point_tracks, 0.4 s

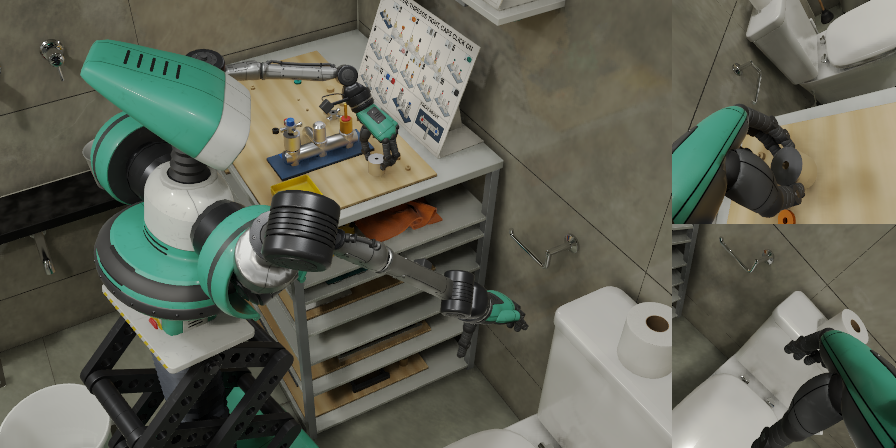R 272 203 1428, 3 75 67, 77 -44 45, 96, tips 15 -12 123, 21 106 124, 4 106 125, -13 107 122, -28 104 102. L 102 -156 1905, 3 75 67, -79 -39 47, 34, tips 15 -19 124, 24 -69 126, 6 -68 125, -10 -43 56, -22 -42 51. Base. Camera 2045, -4 -75 -67
0: (489.8, 288.8, 1.348)
1: (461.2, 350.3, 1.401)
2: (504.8, 318.2, 1.454)
3: (0.015, -0.012, 0.123)
4: (0.021, 0.106, 0.124)
5: (0.004, 0.106, 0.125)
6: (-0.013, 0.107, 0.122)
7: (-0.028, 0.104, 0.102)
10: (377.2, 118.3, 1.825)
11: (367.9, 155.4, 1.918)
12: (385.9, 163.3, 1.892)
13: (0.015, -0.019, 0.124)
14: (0.024, -0.069, 0.126)
15: (0.006, -0.068, 0.125)
16: (-0.010, -0.043, 0.056)
17: (-0.022, -0.042, 0.051)
base: (0.000, 0.000, 0.000)

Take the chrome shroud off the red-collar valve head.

0: (489.8, 289.0, 1.348)
1: (461.2, 350.5, 1.401)
2: (504.8, 318.4, 1.454)
10: (377.2, 120.7, 1.830)
11: (367.5, 157.4, 1.923)
12: (386.5, 165.7, 1.896)
13: (0.015, -0.017, 0.124)
14: (0.024, -0.070, 0.125)
15: (0.006, -0.069, 0.125)
16: (-0.011, -0.043, 0.056)
